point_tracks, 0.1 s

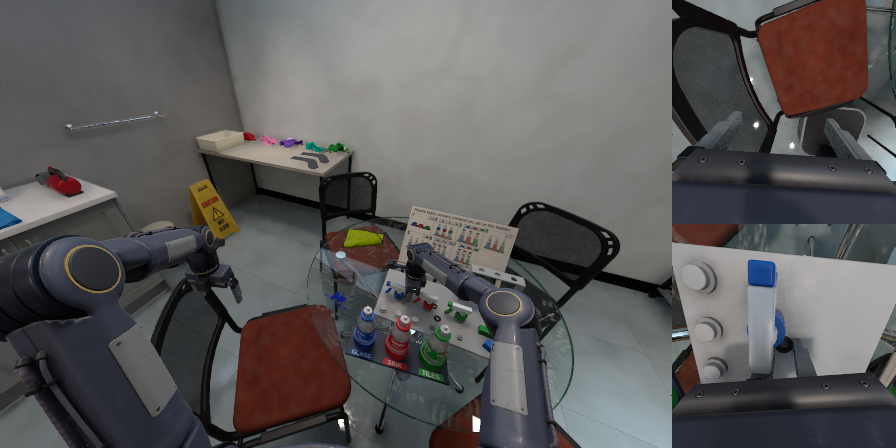R 284 282 884, 0 82 57, 25 -55 79, 23. L -355 222 687, 0 82 57, 99 7 -11, 110. Base. Camera 759, 0 -82 -57
0: (413.2, 273.5, 0.815)
1: (407.1, 299.0, 0.867)
2: (407.1, 290.2, 0.901)
10: (206.4, 267.8, 0.618)
11: (239.3, 297.7, 0.680)
12: (199.7, 293.0, 0.694)
base: (0.000, 0.000, 0.000)

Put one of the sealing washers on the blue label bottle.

0: (413.4, 272.8, 0.817)
1: (407.3, 297.7, 0.871)
2: (407.3, 290.1, 0.900)
